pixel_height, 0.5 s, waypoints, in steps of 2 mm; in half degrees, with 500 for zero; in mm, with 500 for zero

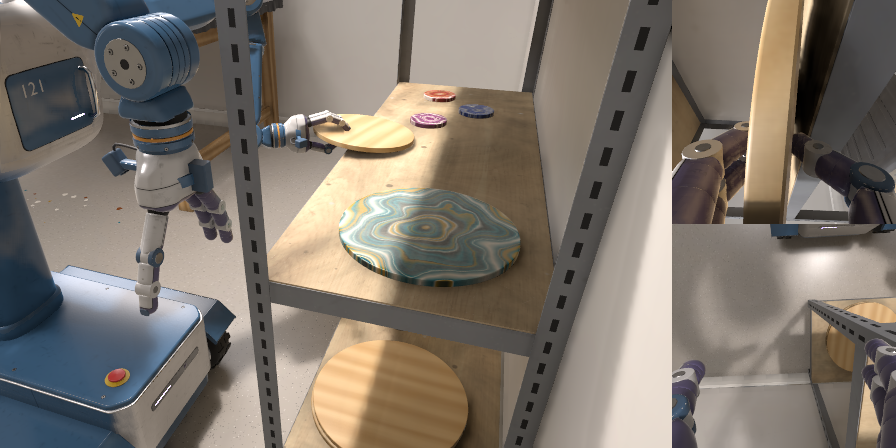R -175 332 472, 0 100 0, 30 0 95, 126, tips 0 -75 146, 12 74 147, -12 74 147. L 19 418 1159, 98 0 22, 0 100 0, 5, tips 0 12 144, 12 -10 146, -12 -10 146. Camera 1041, 0 51 86, 100 0 0

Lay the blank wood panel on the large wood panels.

R185260355500500500500 L313127327501525490495t500473484i500525487m500525487
